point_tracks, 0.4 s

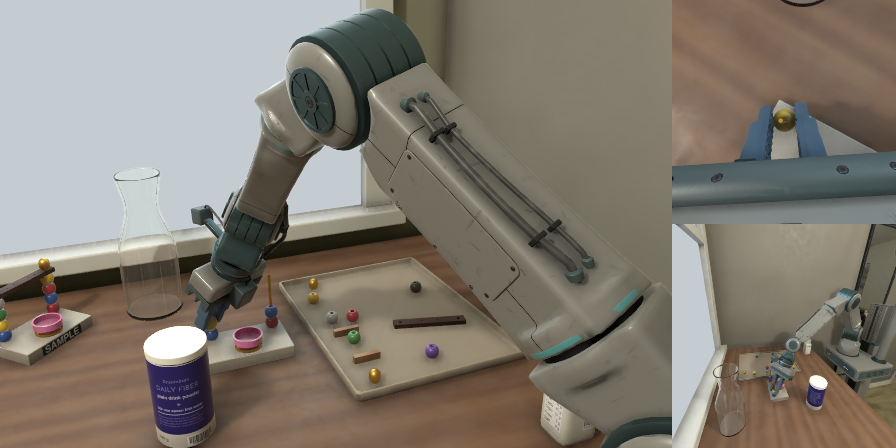R -196 144 975, -39 70 60, 59 -31 74, 20. Base. Camera 541, -2 -93 -36
0: (231.1, 265.4, 0.903)
1: (198.8, 321.9, 0.961)
2: (217.9, 311.2, 0.990)
base: (0.000, 0.000, 0.000)

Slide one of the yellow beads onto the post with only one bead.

0: (231.2, 265.1, 0.903)
1: (196.1, 323.2, 0.956)
2: (220.5, 309.5, 0.994)
